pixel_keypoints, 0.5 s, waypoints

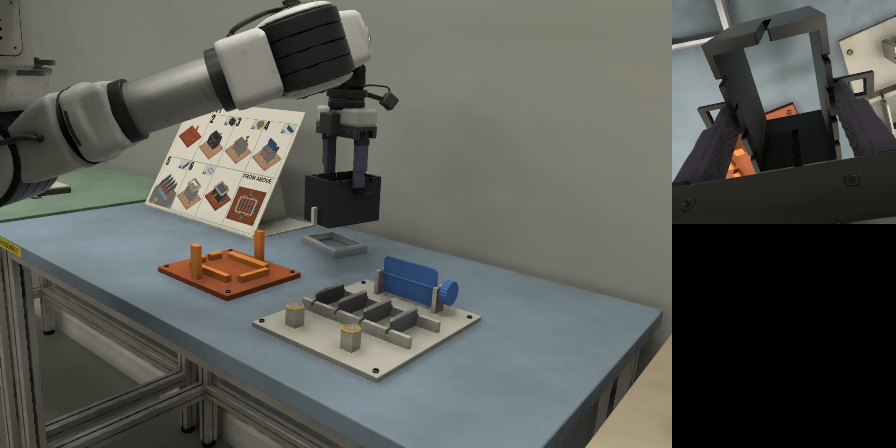R 13 -82 1024, -3 97 26, 61 22 -76, 72. Base. Camera 346, 4 -97 -25

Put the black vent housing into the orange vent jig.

R460323482458422487458434476
